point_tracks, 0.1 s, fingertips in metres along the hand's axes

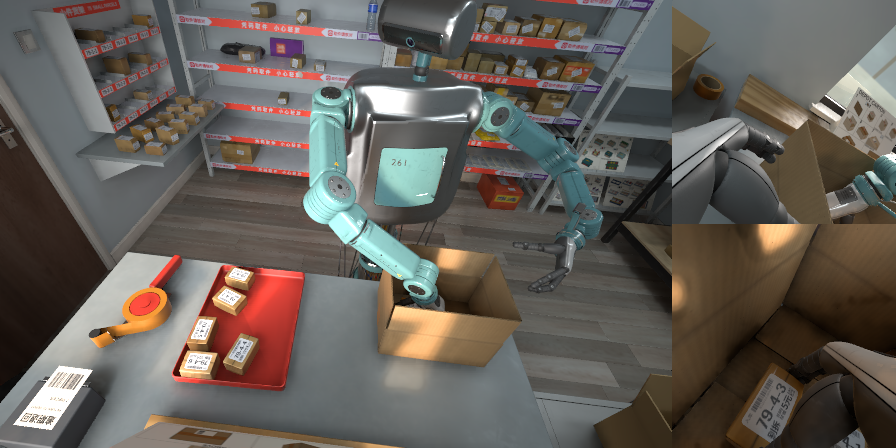R 230 251 888, -34 53 78, 92 35 17, 94, tips 15 -8 124, 21 102 126, 4 101 126. L 491 105 795, -98 14 13, -5 -84 54, 96, tips 15 12 123, 21 -106 124, 4 -106 126. Base. Camera 797, 6 -75 -66
0: (439.7, 295.5, 0.794)
1: (397.0, 303.8, 0.878)
2: (431.7, 315.6, 0.897)
3 thumb: (0.015, -0.008, 0.124)
4 index: (0.021, 0.102, 0.126)
5 middle: (0.004, 0.101, 0.126)
10: (575.4, 257.8, 0.779)
11: (516.8, 244.1, 0.826)
12: (534.1, 285.1, 0.763)
13 thumb: (0.015, 0.012, 0.123)
14 index: (0.021, -0.106, 0.124)
15 middle: (0.004, -0.106, 0.126)
base: (0.000, 0.000, 0.000)

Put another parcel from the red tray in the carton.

0: (443.7, 287.3, 0.772)
1: (399.5, 296.7, 0.855)
2: (435.0, 308.8, 0.875)
3 thumb: (0.015, -0.007, 0.125)
4 index: (0.021, 0.101, 0.126)
14 index: (0.021, -0.105, 0.124)
